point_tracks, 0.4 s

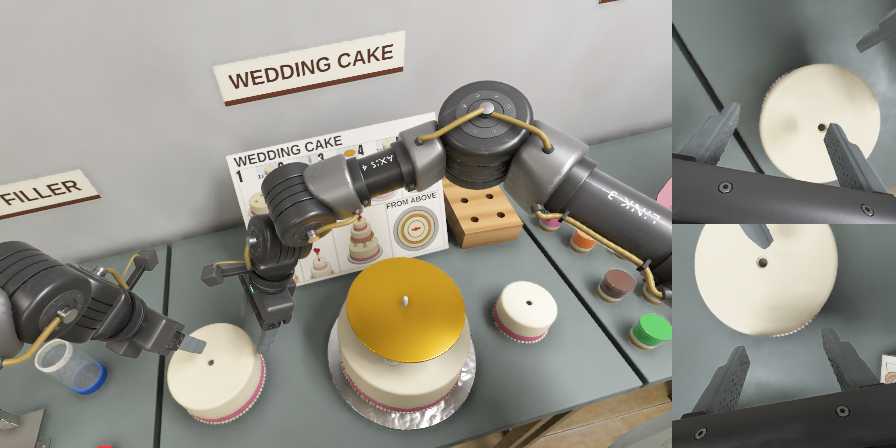R -138 178 656, -29 76 58, -48 -64 61, 69. L -262 184 629, 20 44 87, 89 29 -35, 80. Base. Camera 704, -8 -66 -75
0: (267.3, 278.9, 0.587)
1: (263.9, 347.7, 0.629)
2: (246.0, 306.4, 0.683)
10: (126.7, 318.1, 0.524)
11: (199.4, 346.6, 0.611)
12: (154.3, 322.7, 0.647)
base: (0.000, 0.000, 0.000)

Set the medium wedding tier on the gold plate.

0: (267.2, 278.9, 0.586)
1: (263.8, 347.8, 0.629)
2: (245.9, 306.5, 0.682)
10: (109.6, 334.3, 0.511)
11: (174.2, 379.9, 0.583)
12: (144.6, 340.4, 0.631)
